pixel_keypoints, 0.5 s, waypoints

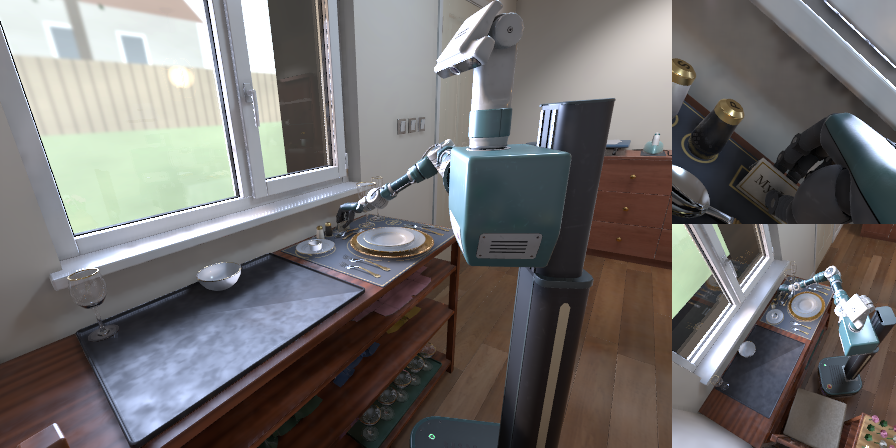R 30 2 1450, -29 80 52, -77 -52 37, 9, tips 15 35 124, 21 60 125, 4 58 126, -13 55 122, -28 55 109. Base. Camera 1245, -7 -95 -31

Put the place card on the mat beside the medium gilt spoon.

R514468501509503499502497502t500496500i500504500m500504500r500503500l500504500 B500500500
